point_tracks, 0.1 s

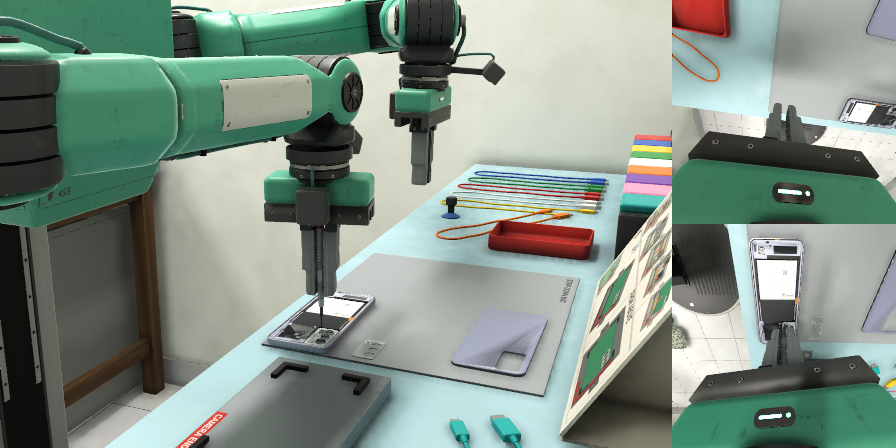R -16 65 816, 1 97 26, 98 4 -18, 8. L 119 -68 1037, -1 96 27, -40 24 -88, 8. Base. Camera 337, 0 -97 -26
0: (318.6, 174.3, 0.784)
1: (307.7, 281.1, 0.818)
2: (333.0, 282.5, 0.813)
10: (423.7, 86.9, 1.005)
11: (417.4, 175.9, 1.025)
12: (423.5, 172.2, 1.050)
base: (0.000, 0.000, 0.000)

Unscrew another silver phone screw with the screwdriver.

0: (318.9, 180.6, 0.786)
1: (310.5, 288.2, 0.815)
2: (328.3, 286.8, 0.820)
10: (424.1, 87.3, 1.005)
11: (417.7, 176.3, 1.024)
12: (423.9, 172.5, 1.050)
